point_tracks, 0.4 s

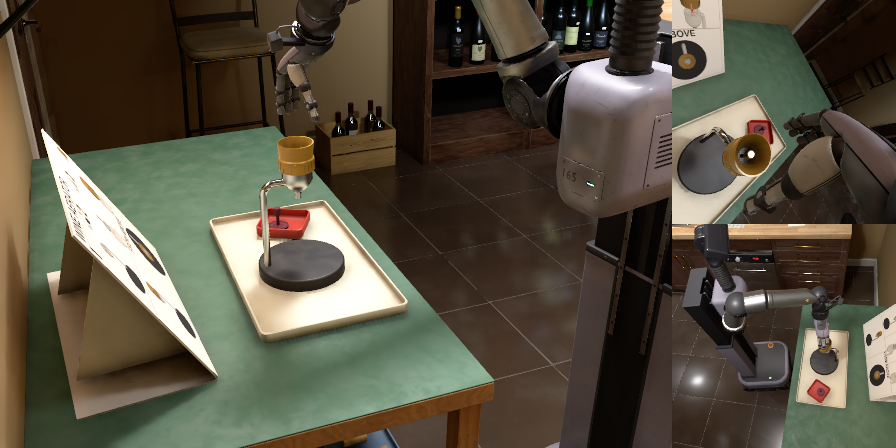R -60 -177 1188, 10 94 34, -51 -24 82, 81, tips 11 -11 103, 18 89 104, 4 90 106, -11 89 102. Base. Camera 666, -3 -89 -45
0: (287.2, 33.1, 1.147)
1: (312.3, 114.6, 1.146)
2: (282.2, 107.2, 1.229)
3: (0.011, -0.011, 0.103)
4: (0.018, 0.089, 0.104)
5: (0.004, 0.090, 0.106)
6: (-0.011, 0.089, 0.102)
base: (0.000, 0.000, 0.000)

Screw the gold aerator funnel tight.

0: (319.6, 0.7, 1.135)
1: (356.9, 79.4, 1.145)
2: (308.4, 79.5, 1.209)
3: (0.012, -0.011, 0.103)
4: (0.018, 0.090, 0.104)
6: (-0.011, 0.090, 0.102)
